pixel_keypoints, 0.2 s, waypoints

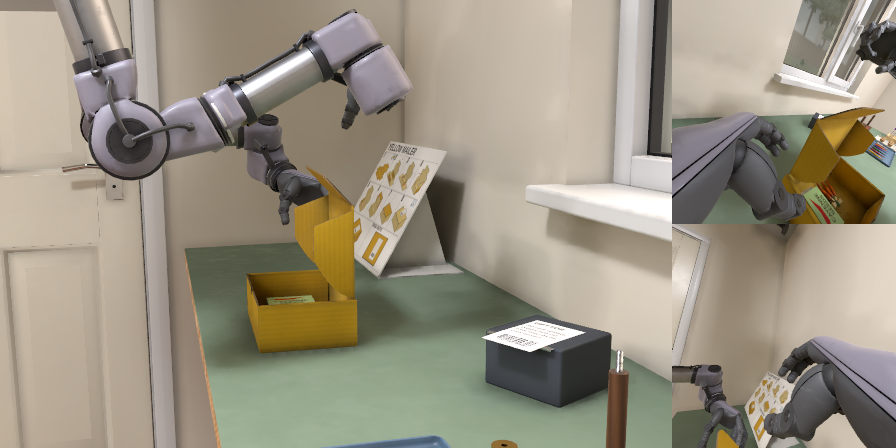R 31 -185 1238, -27 44 86, 40 -76 51, 52, tips 15 13 125, 24 80 125, 5 80 126, -11 40 66, -27 37 60. L -55 -11 1458, -5 69 -72, -99 4 11, 62, tips 15 -9 124, 24 -85 125, 5 -85 125, -11 -40 66, -27 -38 59. Base. Camera 1180, -1 -99 -16

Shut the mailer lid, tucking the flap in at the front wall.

R543255499510347501526304499t500500500i500499501r500500500l500500500 L475428500447492501492489500t500500500i500500500m500500500r500500500l500500498 B510530460
